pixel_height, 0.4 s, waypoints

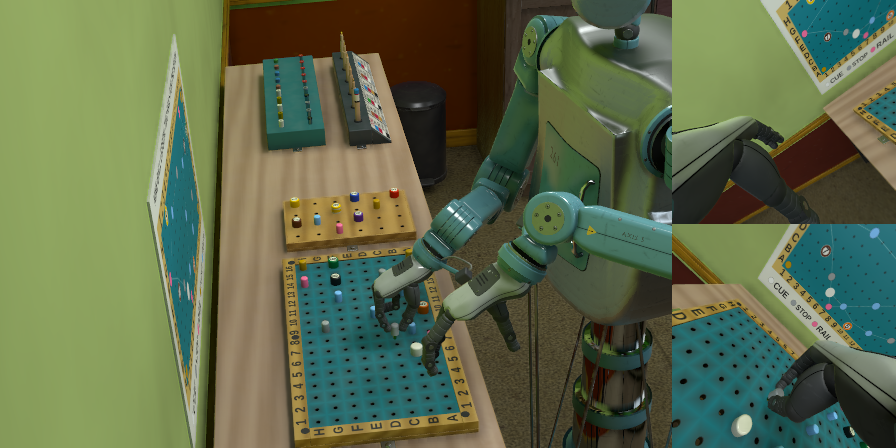R 33 1106 1509, -6 100 0, -99 -6 -8, 3, tips 15 33 124, 16 58 125, 7 44 64. L 126 861 1104, 0 100 0, 97 0 25, 96, tips 15 12 123, 21 -106 124, 4 -106 125. Base. Camera 1189, -3 51 86, 100 6 0

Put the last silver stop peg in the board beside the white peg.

R399345065500500500497t501506498i501493498m500500500 L471352328 B500500500
